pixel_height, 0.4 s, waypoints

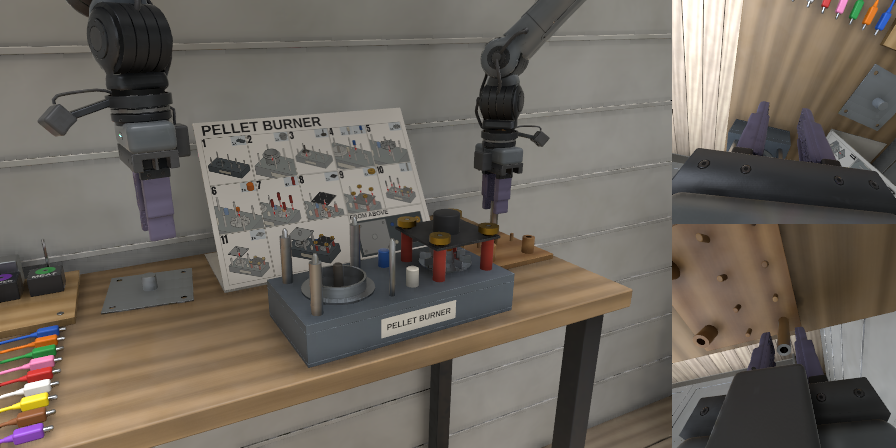R 317 302 1022, 1 100 0, -33 0 95, 28. L -218 185 587, 0 100 0, -51 0 86, 36. Base. Camera 373, -1 31 95, 100 3 0

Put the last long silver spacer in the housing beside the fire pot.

R494204070500500500480 L157223187 B500500500
